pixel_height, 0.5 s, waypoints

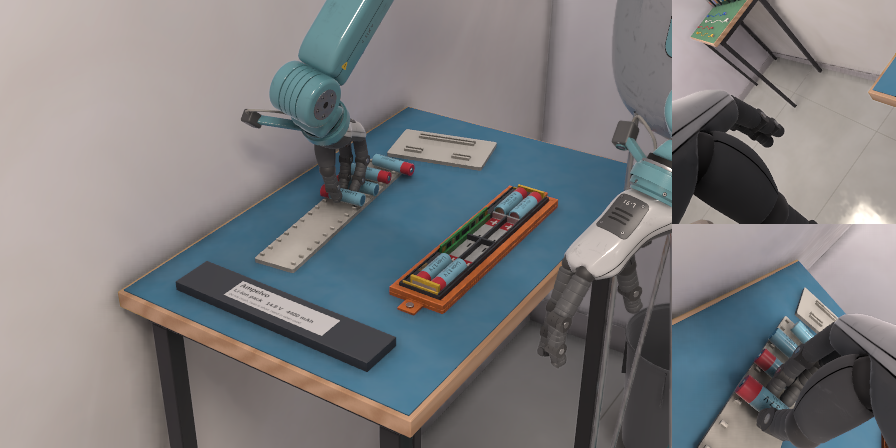R -13 706 1305, 1 100 3, 49 -4 87, 13, tips 15 32 124, 21 59 126, 4 60 125. L 229 602 821, 0 100 0, 80 0 60, 96, tips 15 12 123, 21 -106 124, 4 -106 125. Base. Camera 736, -2 51 86, 100 3 0

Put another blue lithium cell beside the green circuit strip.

R350170059498517500487t501509498i500493498m500498498 L592323134 B500500500
